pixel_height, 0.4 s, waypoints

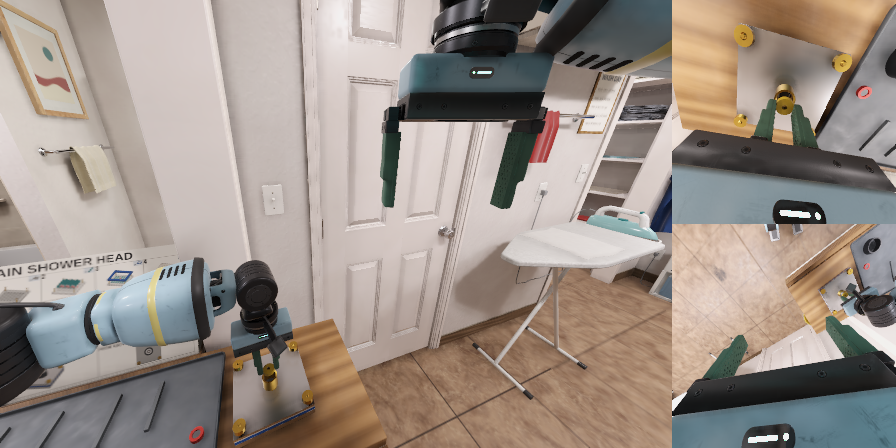R 117 59 236, 0 100 0, -100 0 3, 110. L -148 461 342, 0 100 0, -92 0 -40, 23. Base. Camera 546, 0 36 93, 100 0 0

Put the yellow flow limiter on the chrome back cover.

R444194487500500500500 L267367075500501500478 B500500500
